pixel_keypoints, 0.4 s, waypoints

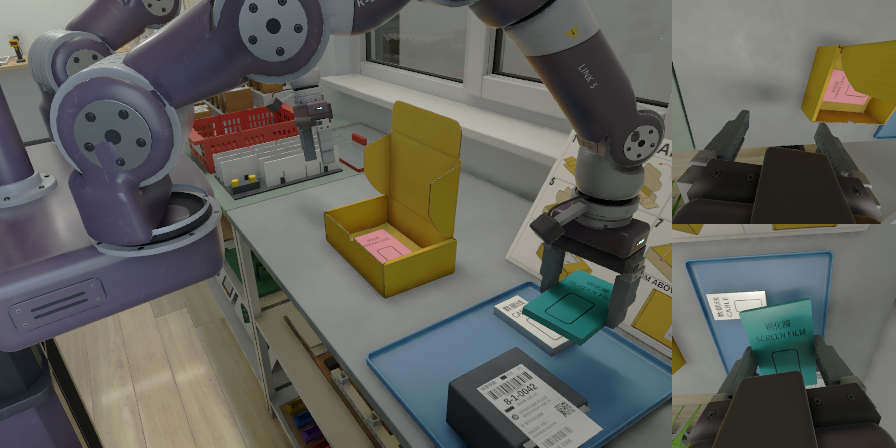R 320 97 616, 7 88 48, 59 35 -73, 79. L -39 -154 1082, 17 94 28, 42 18 -89, 94. Base. Camera 1323, -6 -88 -48

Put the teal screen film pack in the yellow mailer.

R639463630603563590663584649 L472319501 B500500500
